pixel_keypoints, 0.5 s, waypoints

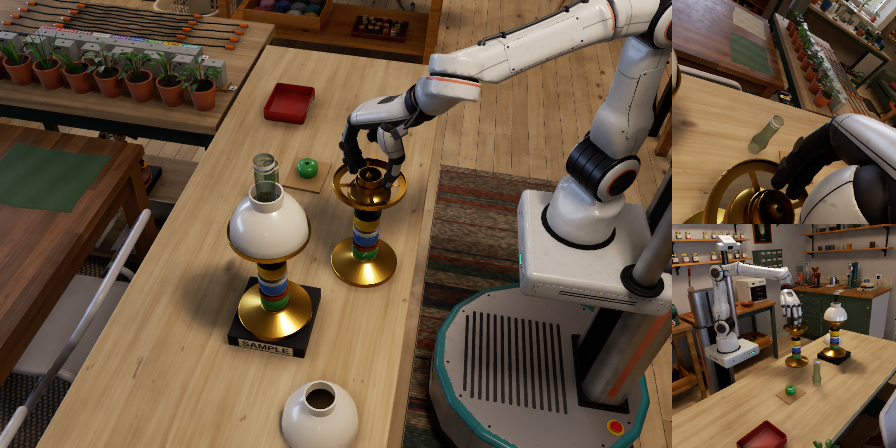R 71 -103 1209, -2 71 70, -73 -49 48, 53, tips 21 29 177, 33 104 178, 9 104 178, -14 57 94, -31 56 84. Base. Camera 1052, 2 -71 -71

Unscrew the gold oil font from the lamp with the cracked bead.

R537347498535437495532406502t500506500i500494500m500495500r500500500l501500500 B500500500
